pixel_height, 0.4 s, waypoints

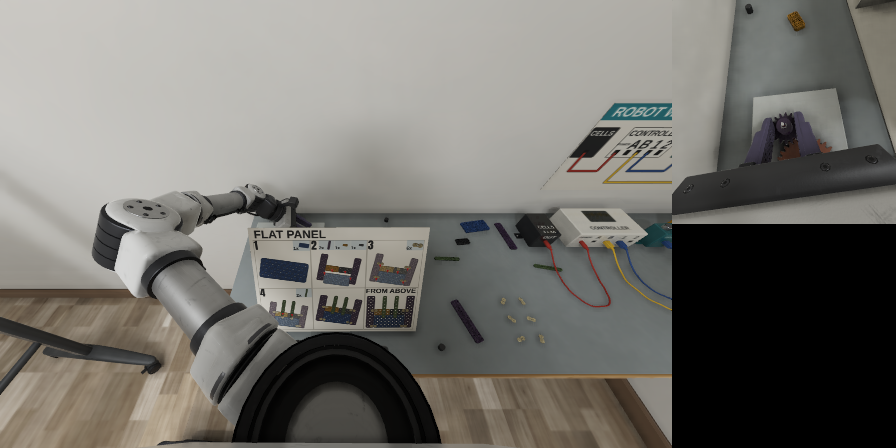R -98 641 528, 67 74 8, 12 0 -99, 27. Base. Camera 685, 0 76 65, 100 0 0

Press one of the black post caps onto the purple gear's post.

R318219085500500500515 B500500500
